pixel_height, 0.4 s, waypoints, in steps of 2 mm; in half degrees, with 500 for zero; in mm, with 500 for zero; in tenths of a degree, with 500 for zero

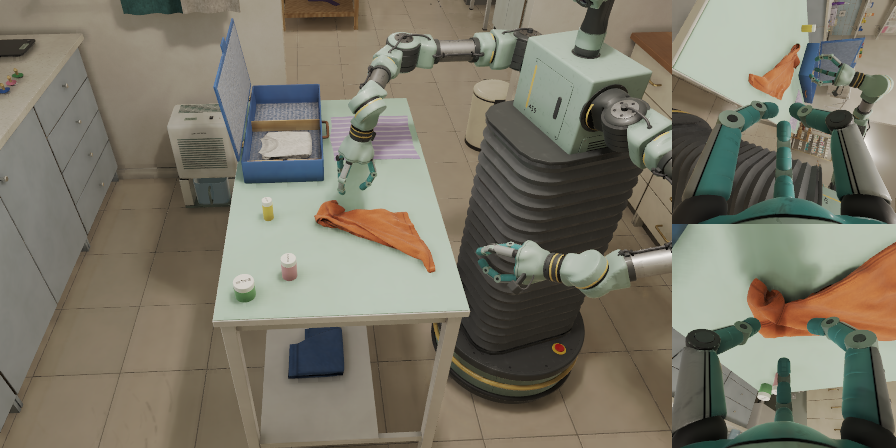R 31 894 1183, -18 98 -4, 53 6 -84, 60, tips 0 -38 147, 33 19 147, -33 19 147. L 338 872 880, -71 37 60, -57 -80 -18, 16, tips 0 16 147, 14 -8 147, -13 -8 146. Base. Camera 1855, 0 66 75, 100 1 0

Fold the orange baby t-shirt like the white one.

R401176487504500479499t500499499i500500500m500500500 L484254492500500500499i500500500m500500500 B500500500
